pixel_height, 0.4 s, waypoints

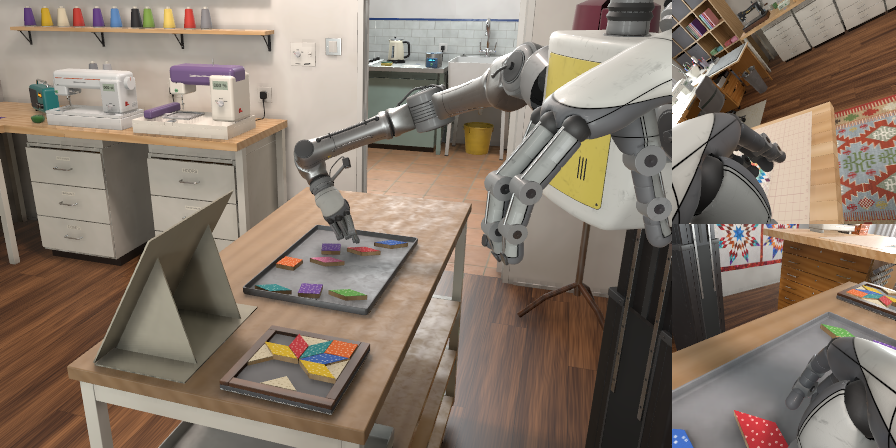R 50 605 1540, 47 88 3, 9 -1 -100, 27, tips 15 21 123, 17 81 124, 7 47 80, -11 44 71. L 179 169 442, 0 100 0, 99 0 14, 104, tips 9 10 133, 25 -112 135, 7 -113 135, -11 -113 131. Base. Camera 651, 0 35 94, 100 0 0

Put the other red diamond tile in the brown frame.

R356237040501496500499t500500500i500500500m500500500r500500500 L578230482500500500500 B500500500
